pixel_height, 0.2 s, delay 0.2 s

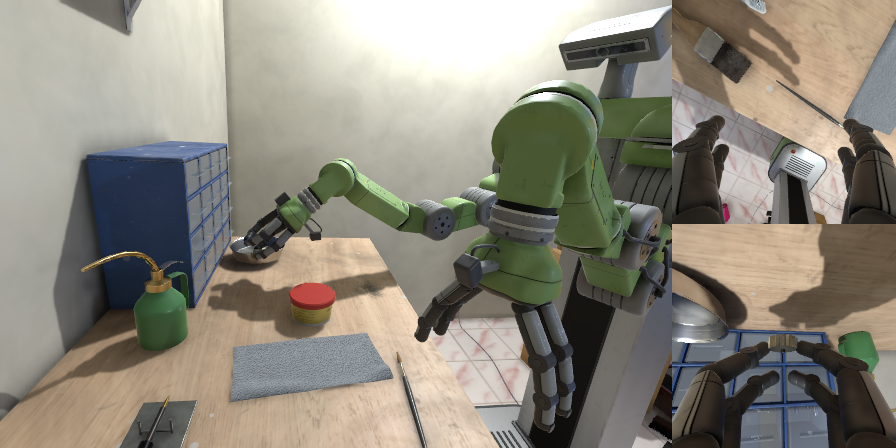R -174 282 731, -74 64 -20, 26 0 -97, 27, tips 18 -22 146, 18 21 146, -18 12 144, -18 -13 144. L 179 250 317, -7 100 -5, -56 0 83, 126, tips 18 74 147, 18 -74 147, -18 -74 147, -18 74 147. Camera 376, 2 29 96, 100 -5 0

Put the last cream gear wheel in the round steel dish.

R250232091501510500485t500506498i500492497m500500500r500501499 L482362127
